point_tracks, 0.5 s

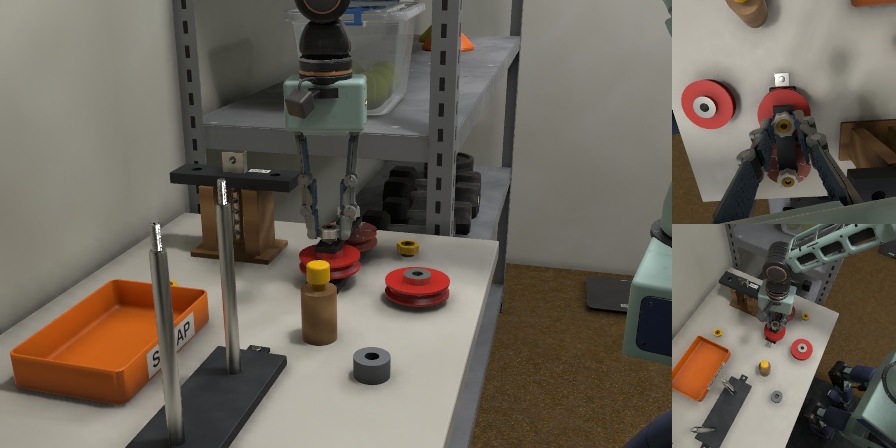R -9 -4 955, 2 94 34, -100 -2 10, 28. Base. Camera 405, -1 -94 -34
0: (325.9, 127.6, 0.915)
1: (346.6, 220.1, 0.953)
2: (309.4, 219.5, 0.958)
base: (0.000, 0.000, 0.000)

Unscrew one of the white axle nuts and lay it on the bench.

0: (326.4, 125.0, 0.914)
1: (340.4, 214.4, 0.965)
2: (315.4, 220.9, 0.943)
